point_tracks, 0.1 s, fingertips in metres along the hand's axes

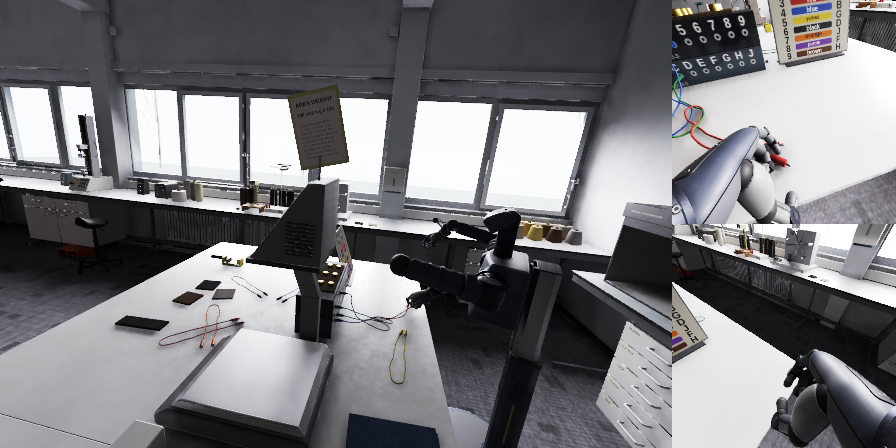R 554 151 1745, -52 85 7, -13 -16 98, 7, tips 18 32 107, 18 63 108, 7 44 74, -10 40 66, -22 39 60. L 432 427 1480, 10 75 66, 99 -1 -15, 37, tips 15 -11 113, 15 -82 113, 6 -44 74, -10 -40 66, -21 -39 60. Base. Camera 761, 7 -97 -25
0: (434.3, 230.8, 1.736)
1: (424.8, 247.7, 1.732)
2: (422.9, 246.7, 1.758)
3 thumb: (0.018, 0.032, 0.107)
4 index: (0.018, 0.063, 0.108)
5 middle: (0.007, 0.044, 0.074)
6 ring: (-0.010, 0.040, 0.066)
7 little: (-0.022, 0.039, 0.060)
10: (418.7, 290.3, 1.401)
11: (422.2, 303.9, 1.476)
12: (411.1, 303.5, 1.484)
13 thumb: (0.015, -0.011, 0.113)
14 index: (0.015, -0.082, 0.113)
15 middle: (0.006, -0.044, 0.074)
16 ring: (-0.010, -0.040, 0.066)
17 little: (-0.021, -0.039, 0.060)
base: (0.000, 0.000, 0.000)

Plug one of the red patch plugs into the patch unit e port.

0: (434.4, 230.9, 1.735)
1: (424.9, 247.8, 1.731)
2: (423.0, 246.7, 1.757)
4 index: (0.018, 0.064, 0.108)
7 little: (-0.021, 0.039, 0.060)
10: (418.5, 291.5, 1.402)
11: (421.9, 305.0, 1.477)
12: (410.9, 304.6, 1.485)
13 thumb: (0.015, -0.011, 0.112)
16 ring: (-0.010, -0.040, 0.067)
